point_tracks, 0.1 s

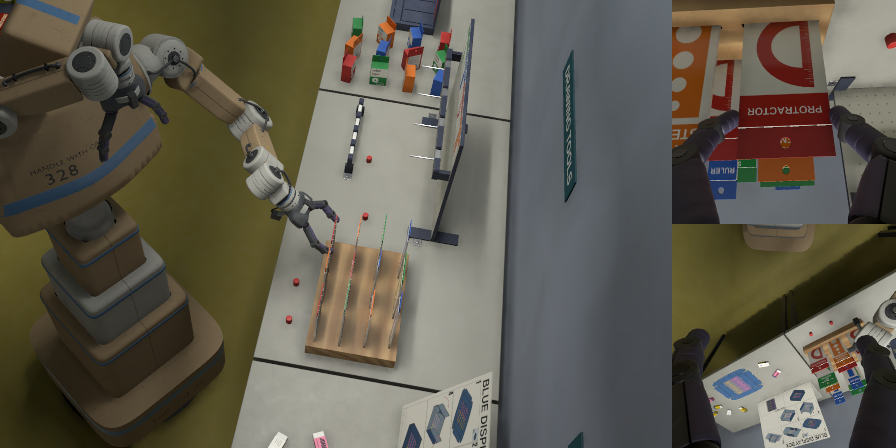R -402 -175 1546, 0 63 78, 71 -55 45, 126, tips 0 -74 146, 0 74 147. L -11 24 1911, 65 52 55, 16 -80 57, 77, tips 0 48 146, 0 -46 147. Base. Camera 1729, 7 -57 -82
0: (121.0, 89.5, 1.452)
1: (102.9, 153.9, 1.513)
2: (163.1, 117.4, 1.578)
3: (0.000, -0.074, 0.146)
4: (0.000, 0.074, 0.147)
10: (297.8, 207.0, 1.845)
11: (333.7, 217.2, 1.939)
12: (327.3, 249.1, 1.884)
13: (0.000, 0.048, 0.146)
14: (0.000, -0.046, 0.147)
base: (0.000, 0.000, 0.000)

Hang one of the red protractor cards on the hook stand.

0: (120.9, 89.5, 1.452)
1: (102.9, 153.9, 1.513)
2: (163.0, 117.3, 1.578)
10: (297.7, 204.8, 1.837)
11: (333.3, 217.6, 1.927)
12: (327.9, 244.6, 1.880)
13: (0.000, 0.037, 0.146)
14: (0.000, -0.031, 0.146)
